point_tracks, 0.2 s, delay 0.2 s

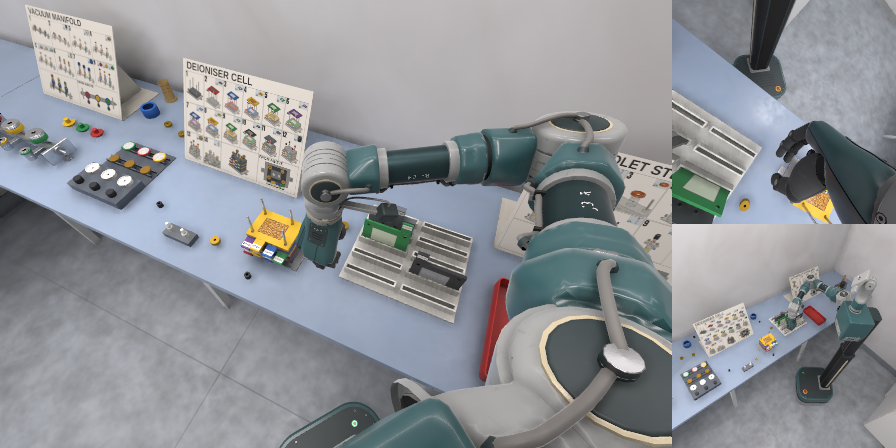R 1 43 634, 21 6 98, -37 93 2, 23, tips 15 28 124, 23 66 125, 6 66 125, -10 40 66, -22 39 60. Base. Head -27 55. Camera 719, 0 -57 -82
0: (320.7, 244.0, 0.517)
1: (339.4, 234.1, 0.633)
2: (331.8, 253.4, 0.634)
3: (0.015, 0.028, 0.124)
4: (0.023, 0.066, 0.125)
5: (0.006, 0.066, 0.125)
6: (-0.010, 0.040, 0.066)
7: (-0.022, 0.039, 0.060)
base: (0.000, 0.000, 0.000)
head: (-0.468, 0.961)

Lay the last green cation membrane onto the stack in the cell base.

0: (381.4, 204.5, 0.554)
1: (382.6, 218.5, 0.672)
2: (375.3, 235.8, 0.660)
7: (-0.022, 0.040, 0.059)
